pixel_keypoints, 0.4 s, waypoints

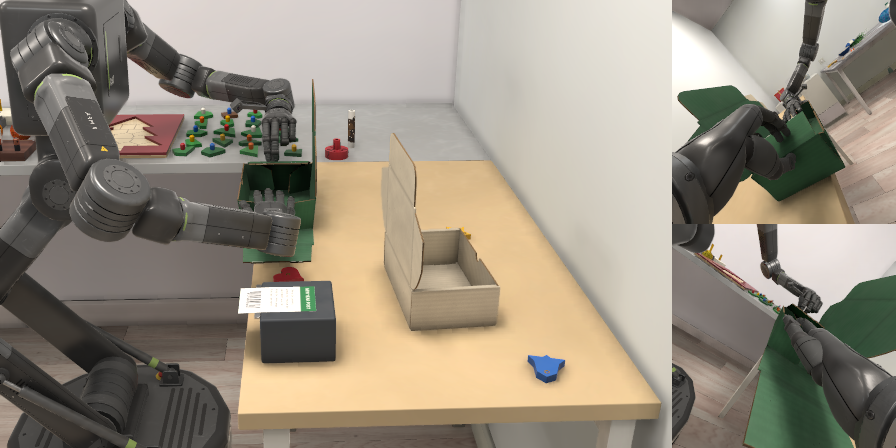R -144 33 1567, -12 54 84, -7 -84 53, 30, tips 56 104 74, 27 144 96, 4 153 102, -17 144 97, -40 123 85. L -142 -145 1759, 5 97 -24, -2 24 97, 28, tips 16 -27 123, 23 -71 125, 6 -69 123, -10 -40 63, -21 -39 57. Base. Camera 1455, 1 -92 -40

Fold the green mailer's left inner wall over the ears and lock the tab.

R430478503427542503426515501t499500500i501498503m500500500r500501500l498497503 L434331479437411502436411495t499508502i501498500m500495501r500500503l500500503 B500500499
